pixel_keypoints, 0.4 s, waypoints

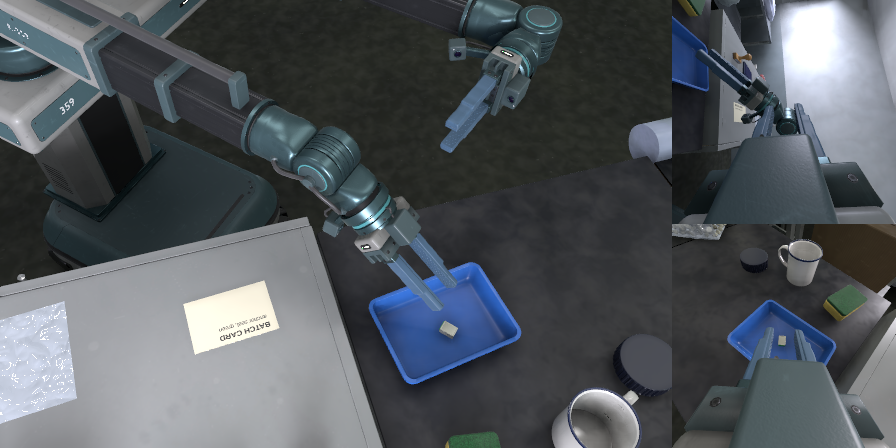R 142 90 811, 64 71 30, -54 69 -48, 30. L 151 -119 771, -59 66 -46, 2 -56 -83, 30. Camera 820, 1 -56 -83

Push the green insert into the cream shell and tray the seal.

R547501497611574494594616493 L659285500
